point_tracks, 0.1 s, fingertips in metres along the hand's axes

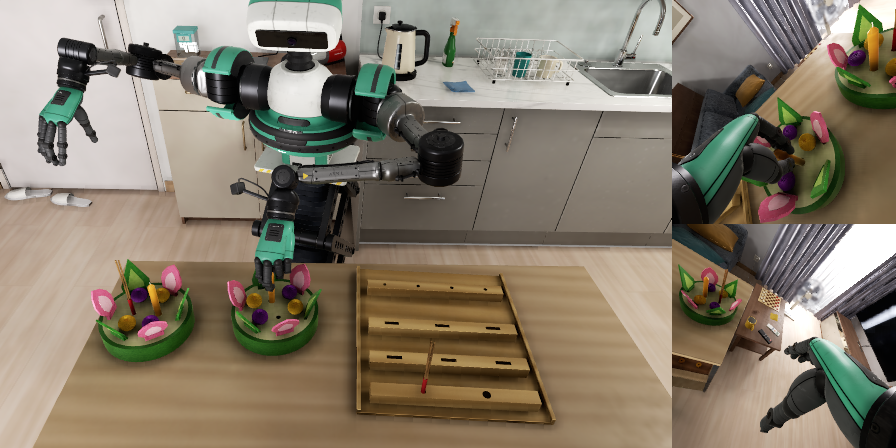R -611 -177 1101, -3 80 60, -26 57 -78, 96, tips 15 -12 123, 21 106 124, 4 106 125, -13 107 122, -28 104 102. L -144 120 1010, -3 81 58, 17 -57 80, 6, tips 15 -36 124, 24 -54 125, 6 -61 125, -10 -43 57, -22 -42 51. Base. Camera 1630, 3 -80 -60
0: (60.0, 99.3, 1.029)
1: (92.8, 137.4, 1.146)
2: (58.7, 159.5, 1.056)
3 thumb: (0.015, -0.012, 0.123)
4 index: (0.021, 0.106, 0.124)
5 middle: (0.004, 0.106, 0.125)
6 ring: (-0.013, 0.107, 0.122)
7 little: (-0.028, 0.104, 0.102)
10: (265.4, 234.3, 0.940)
11: (270.2, 274.5, 1.020)
12: (266.8, 282.6, 0.999)
13 thumb: (0.015, -0.036, 0.124)
14 index: (0.024, -0.054, 0.125)
15 middle: (0.006, -0.061, 0.125)
16 ring: (-0.010, -0.043, 0.057)
17 little: (-0.022, -0.042, 0.051)
base: (0.000, 0.000, 0.000)

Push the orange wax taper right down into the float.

0: (60.1, 99.2, 1.028)
1: (92.8, 137.3, 1.145)
2: (58.8, 159.3, 1.055)
10: (265.2, 234.3, 0.940)
11: (270.5, 273.4, 1.023)
12: (266.2, 283.6, 0.996)
13 thumb: (0.015, -0.030, 0.124)
14 index: (0.024, -0.061, 0.125)
15 middle: (0.006, -0.067, 0.125)
16 ring: (-0.010, -0.042, 0.058)
17 little: (-0.022, -0.041, 0.052)
